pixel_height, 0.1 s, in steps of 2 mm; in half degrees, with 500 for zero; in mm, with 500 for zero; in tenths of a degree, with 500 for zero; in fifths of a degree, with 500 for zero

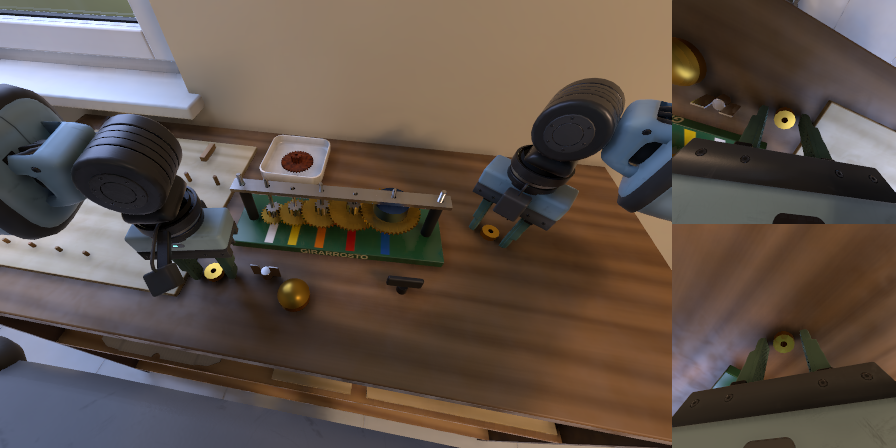R 266 378 277, 0 100 0, 72 0 -69, 44. L -189 378 201, 1 100 0, -100 1 -3, 44. Base. Head 9 52. Camera 1195, 0 79 61, 100 0 0

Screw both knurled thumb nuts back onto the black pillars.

R490230408500500500469 L212269409500500500469 B500500500 E499500
